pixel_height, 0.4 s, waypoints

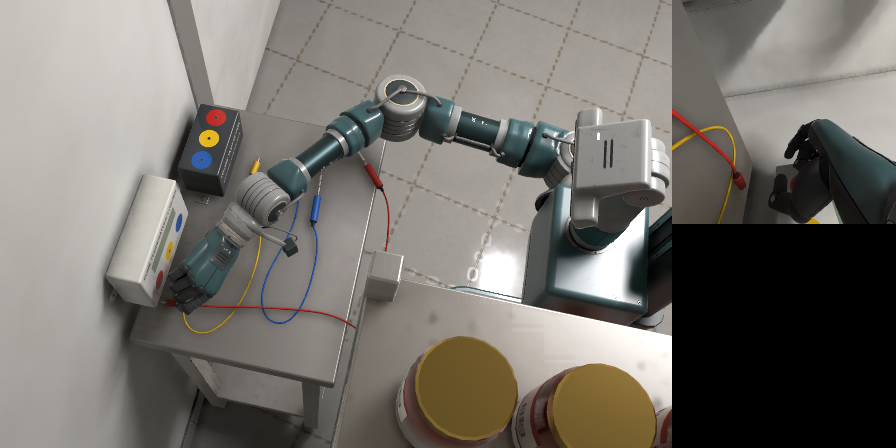R -235 1135 376, -74 65 -17, -10 -36 -93, 12, tips 17 28 107, 17 66 108, 7 44 74, -10 40 66, -22 39 59. Base. Camera 1211, 3 91 41, 100 -3 0

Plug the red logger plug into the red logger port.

R173300035542483499499t500500500i500500500m500500500r500500500l500500499 B500500500
